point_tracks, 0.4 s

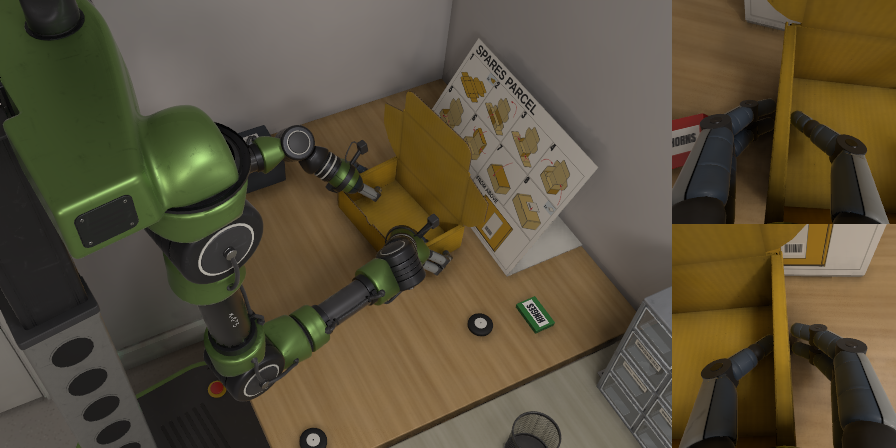R 209 59 1667, 59 13 80, 56 65 -52, 14, tips 0 -16 144, 12 16 145, -12 16 145. L 82 -86 1785, 58 15 80, 56 64 -52, 15, tips 0 15 143, 12 -17 146, -12 -17 145. Base. Camera 2121, 0 -63 -78
0: (405.6, 245.1, 1.571)
1: (430.2, 246.1, 1.676)
2: (440.4, 257.0, 1.658)
3: (0.000, -0.016, 0.144)
4: (0.012, 0.016, 0.145)
5: (-0.012, 0.016, 0.145)
10: (340.9, 173.9, 1.688)
11: (376.1, 189.3, 1.776)
12: (367.0, 179.7, 1.794)
13: (0.000, 0.015, 0.143)
14: (0.012, -0.017, 0.146)
15: (-0.012, -0.017, 0.145)
base: (0.000, 0.000, 0.000)

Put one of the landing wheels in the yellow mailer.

0: (412.1, 219.3, 1.513)
1: (420.2, 221.3, 1.639)
2: (448.8, 251.6, 1.591)
3: (0.000, -0.045, 0.146)
4: (0.012, 0.045, 0.147)
5: (-0.012, 0.045, 0.146)
10: (342.1, 146.0, 1.632)
11: (375.4, 174.3, 1.717)
12: (359.7, 157.8, 1.748)
13: (0.000, 0.029, 0.145)
14: (0.012, -0.028, 0.146)
15: (-0.012, -0.028, 0.146)
